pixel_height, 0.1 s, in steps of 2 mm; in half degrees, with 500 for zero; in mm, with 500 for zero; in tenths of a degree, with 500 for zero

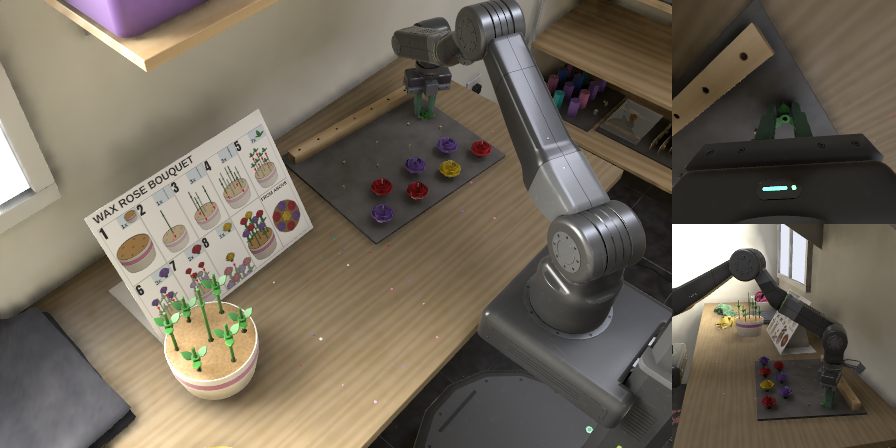R 228 1142 1386, 0 100 0, 98 0 18, 22. Base. Camera 1988, 0 76 65, 100 0 0

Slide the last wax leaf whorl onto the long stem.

R423108423500500500497 B500500500
